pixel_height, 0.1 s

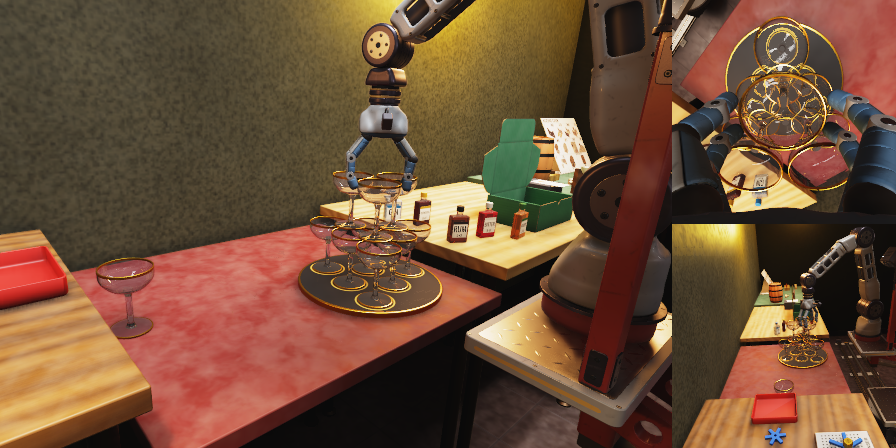R 94 164 864, 0 100 -1, -100 0 -1, 86, tips 19 -52 147, 18 50 147, -18 50 146, -18 -53 146. Camera 412, 1 28 96, 100 -5 0

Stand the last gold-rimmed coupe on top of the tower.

R378166277500501500520t500490500i500512500m500512500r500490500
